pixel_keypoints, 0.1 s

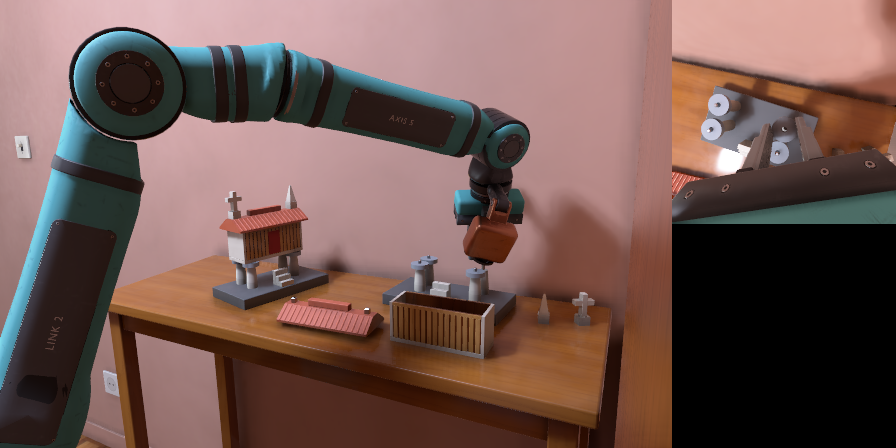R 273 51 935, 7 85 52, 99 -2 -10, 32. Camera 349, -4 -98 -20

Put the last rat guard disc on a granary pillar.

R651464502632548502657548502
